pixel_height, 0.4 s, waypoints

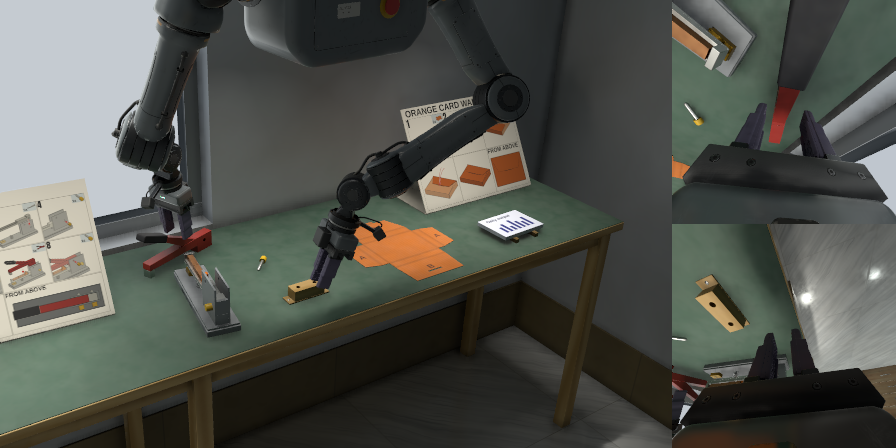R 2 867 1477, -31 94 -13, 42 2 -91, 22. L -349 889 1727, 9 98 15, -84 0 54, 48. Base. Camera 970, 2 45 90, 100 -4 0

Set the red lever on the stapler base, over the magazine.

R320278103 L179245036 B500500500
